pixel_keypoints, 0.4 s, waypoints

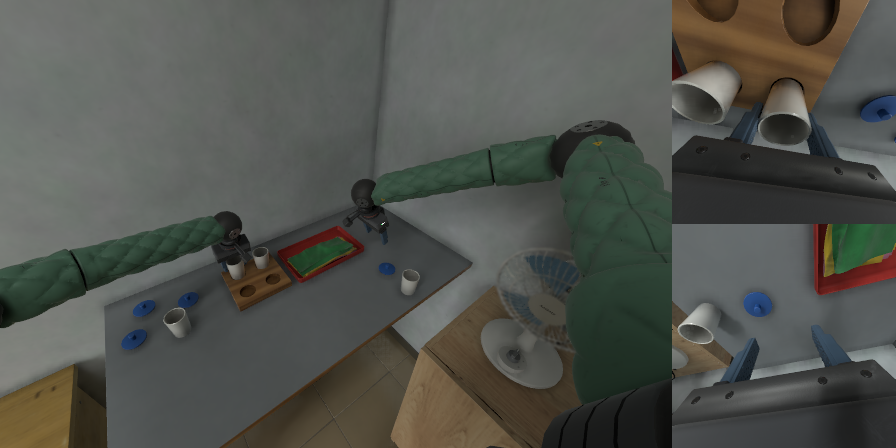R 147 40 966, 28 64 72, -58 -48 65, 74. L -359 143 952, -16 66 73, -81 34 -48, 57. Base. Camera 743, 0 -81 -58

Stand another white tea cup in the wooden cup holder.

R533482500 L395532507390567510408556504 B500500500
